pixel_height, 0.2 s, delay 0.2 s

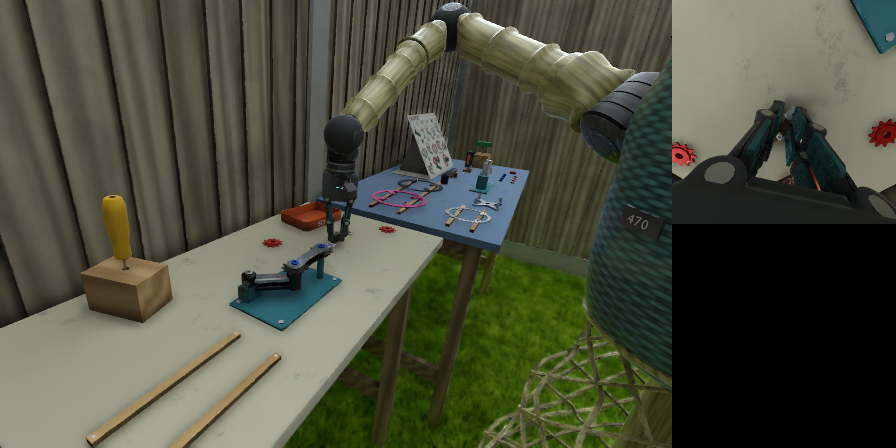R 22 330 770, 0 100 0, -100 0 2, 16. Camera 369, 2 38 93, 100 -6 0

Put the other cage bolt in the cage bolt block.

R335212094500512500519
